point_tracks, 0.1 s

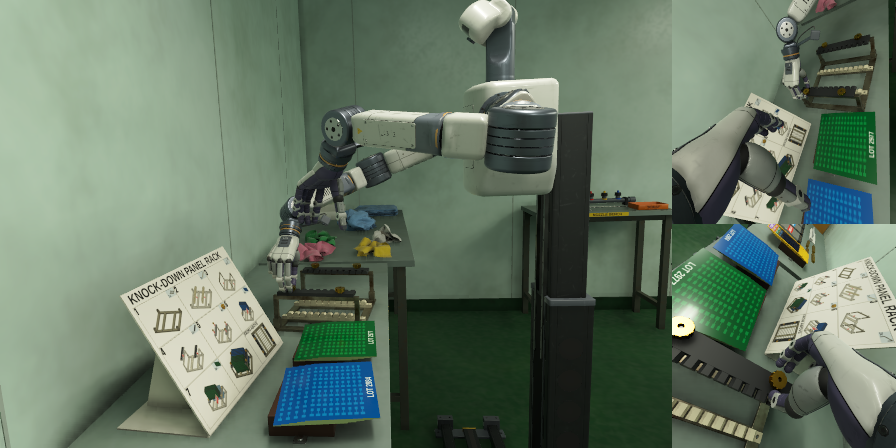R -128 171 1358, 5 98 17, -27 18 -95, 33, tips 15 23 124, 24 71 125, 7 71 125, -10 40 66, -21 39 60. L -20 -5 1037, 4 99 17, 57 11 -82, 96, tips 15 12 123, 21 -106 124, 4 -106 125, -13 -107 122, -28 -104 102. Base. Camera 1336, -5 -99 -16
0: (286.4, 242.2, 1.338)
1: (292.5, 281.5, 1.383)
2: (285.7, 287.1, 1.333)
3: (0.015, 0.023, 0.124)
4: (0.024, 0.071, 0.125)
5: (0.007, 0.071, 0.125)
6: (-0.010, 0.040, 0.066)
7: (-0.021, 0.039, 0.060)
10: (322.9, 163.8, 1.017)
11: (341.4, 223.5, 0.990)
12: (311.3, 217.6, 1.084)
13: (0.015, 0.012, 0.123)
14: (0.021, -0.106, 0.124)
15: (0.004, -0.106, 0.125)
16: (-0.013, -0.107, 0.122)
17: (-0.028, -0.104, 0.102)
base: (0.000, 0.000, 0.000)

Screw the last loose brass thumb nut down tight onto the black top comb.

0: (286.7, 242.6, 1.337)
1: (289.6, 281.9, 1.384)
2: (289.1, 287.5, 1.331)
3: (0.015, 0.022, 0.125)
5: (0.007, 0.070, 0.125)
6: (-0.010, 0.040, 0.065)
7: (-0.021, 0.039, 0.059)
10: (322.8, 163.9, 1.017)
11: (341.3, 223.6, 0.990)
12: (311.1, 217.7, 1.084)
